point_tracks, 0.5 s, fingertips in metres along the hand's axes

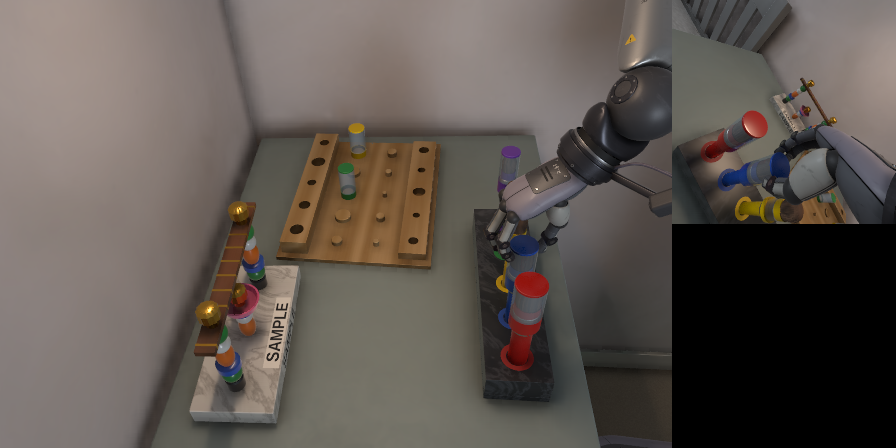R 220 27 680, 9 69 72, -99 13 0, 25, tips 13 21 104, 20 58 105, 5 58 105, -8 36 47. Base. Camera 687, -10 -72 -68
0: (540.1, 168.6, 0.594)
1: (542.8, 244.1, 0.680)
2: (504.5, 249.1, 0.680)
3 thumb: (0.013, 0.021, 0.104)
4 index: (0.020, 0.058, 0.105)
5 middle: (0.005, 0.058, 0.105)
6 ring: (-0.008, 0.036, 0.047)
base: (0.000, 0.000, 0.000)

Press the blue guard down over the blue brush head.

0: (539.9, 170.4, 0.595)
1: (536.9, 246.1, 0.681)
2: (510.5, 249.7, 0.681)
3 thumb: (0.013, 0.025, 0.103)
4 index: (0.019, 0.056, 0.104)
5 middle: (0.005, 0.056, 0.104)
